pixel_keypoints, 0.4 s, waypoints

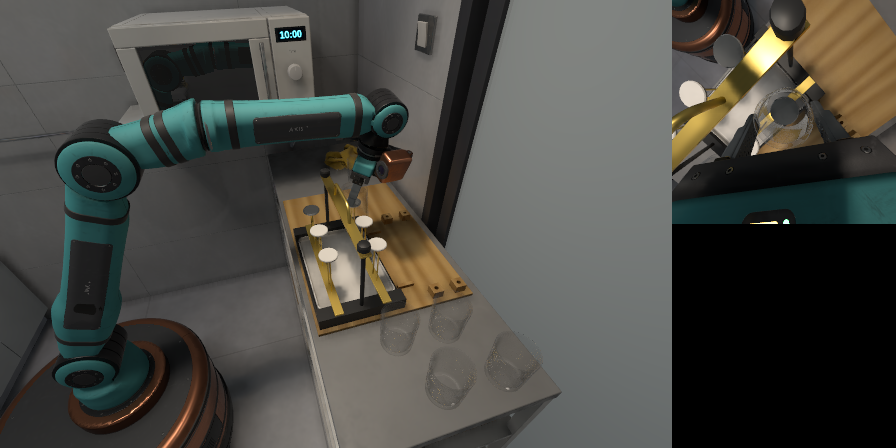R 49 -82 819, -25 71 66, 26 -61 75, 72. Base. Camera 1420, -3 -78 -63

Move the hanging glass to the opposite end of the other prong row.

R530414528511485520520453531 B500500500
